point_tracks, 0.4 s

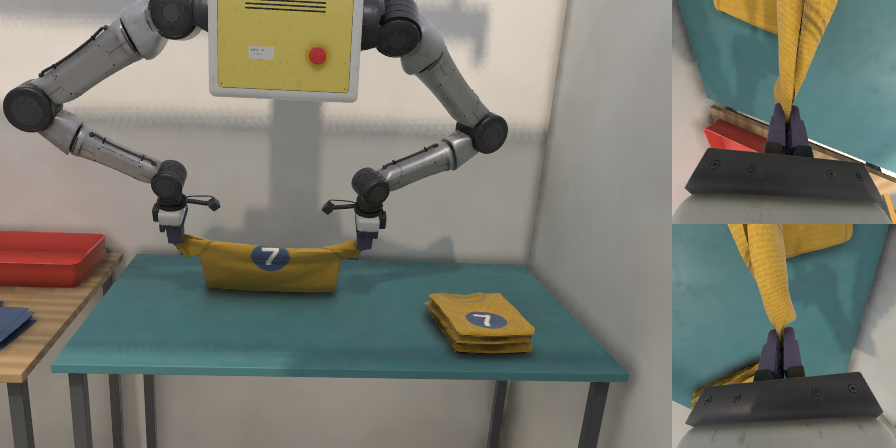R 73 48 1570, -6 80 60, -3 -60 80, 5. L -405 34 1541, -6 80 59, 3 60 -80, 4. Base. Camera 668, 5 -96 -29
0: (367.5, 203.7, 1.499)
1: (363.5, 244.8, 1.560)
2: (362.8, 238.7, 1.580)
10: (170.6, 197.1, 1.470)
11: (174.4, 239.1, 1.531)
12: (176.1, 233.4, 1.550)
base: (0.000, 0.000, 0.000)

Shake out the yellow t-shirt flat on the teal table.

0: (367.8, 221.1, 1.472)
1: (363.6, 260.6, 1.539)
2: (363.1, 255.4, 1.554)
10: (167.5, 214.9, 1.442)
11: (172.0, 255.4, 1.509)
12: (173.5, 249.9, 1.525)
